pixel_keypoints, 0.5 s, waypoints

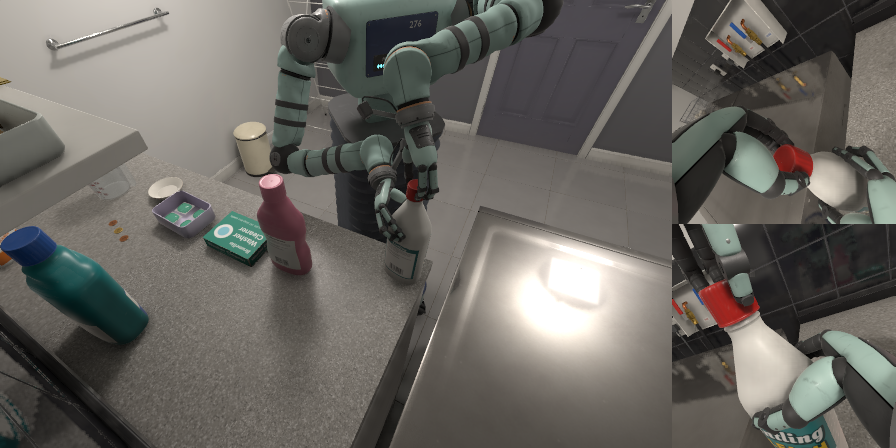R 155 1 657, 70 69 -19, -68 55 -48, 62, tips 11 4 105, 18 79 107, 2 79 105. L 148 -66 586, 7 69 72, -31 -67 68, 28, tips 14 -18 104, 18 -58 105, 4 -59 105. Camera 644, -6 -70 -72

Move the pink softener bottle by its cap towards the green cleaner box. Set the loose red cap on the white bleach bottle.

R533435502582479497564505508t503519499i500493501m501490500 L588353513583433498574447525t501479494i499513496m500508497
